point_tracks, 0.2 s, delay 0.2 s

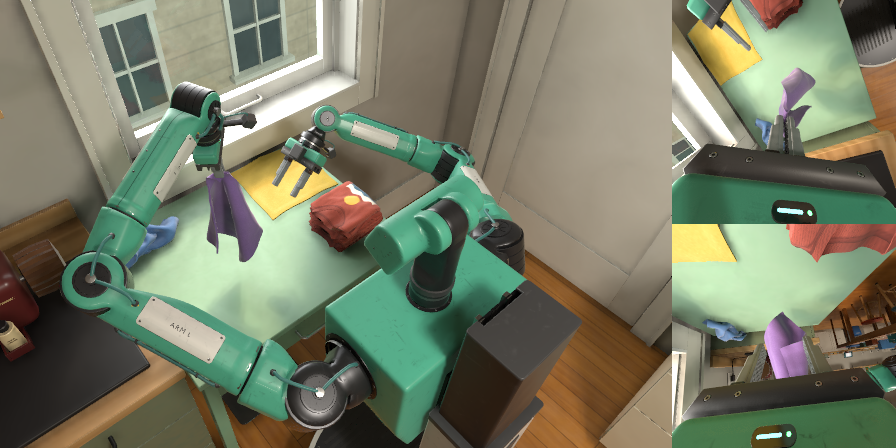R -134 -98 1411, -51 86 5, 77 48 -42, 55. L -260 -119 1178, 2 51 86, 1 86 -51, 4. Base. Camera 1912, 1 -67 -74
0: (307.4, 147.0, 1.405)
1: (274.5, 179.8, 1.426)
2: (295.0, 192.5, 1.395)
10: (205.7, 134.2, 1.075)
11: (217.4, 173.9, 1.172)
12: (218.4, 165.3, 1.184)
base: (0.000, 0.000, 0.000)

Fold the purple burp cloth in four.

0: (304.6, 147.2, 1.408)
1: (271.7, 180.2, 1.426)
2: (292.8, 192.6, 1.395)
10: (202.9, 134.5, 1.078)
11: (214.1, 173.9, 1.175)
12: (216.6, 166.9, 1.185)
